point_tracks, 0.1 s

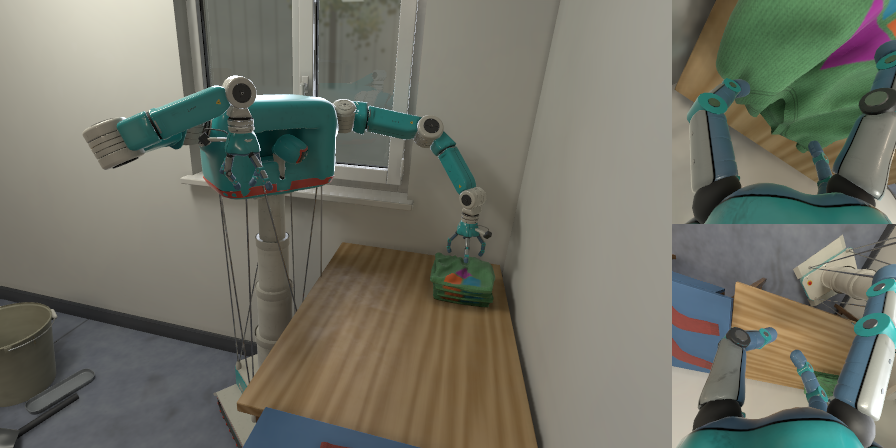R -224 -100 972, -3 92 38, 68 -26 69, 26, tips 0 -20 123, 96 0 108, 0 20 123, -96 0 108. L 481 103 1477, 1 91 42, -27 41 -87, 126, tips 0 96 107, 54 0 123, 0 -97 108, -54 0 123. Base. Camera 1560, 3 -93 -38
0: (240.6, 132.9, 0.927)
1: (235.9, 184.2, 0.957)
2: (251.5, 180.5, 0.988)
3: (0.000, -0.020, 0.123)
4: (0.096, 0.000, 0.108)
5: (0.000, 0.020, 0.123)
6: (-0.096, 0.000, 0.108)
10: (468.3, 221.3, 1.426)
11: (464.4, 260.2, 1.413)
12: (463.7, 241.8, 1.541)
13: (0.000, 0.096, 0.107)
14: (0.054, 0.000, 0.123)
15: (0.000, -0.097, 0.108)
16: (-0.054, 0.000, 0.123)
base: (0.000, 0.000, 0.000)

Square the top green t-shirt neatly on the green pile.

0: (240.7, 132.9, 0.927)
1: (235.9, 184.1, 0.957)
2: (251.5, 180.5, 0.988)
4: (0.097, 0.000, 0.109)
5: (0.000, 0.019, 0.123)
6: (-0.096, 0.000, 0.109)
10: (469.0, 223.8, 1.432)
11: (464.4, 262.4, 1.418)
12: (464.0, 244.3, 1.546)
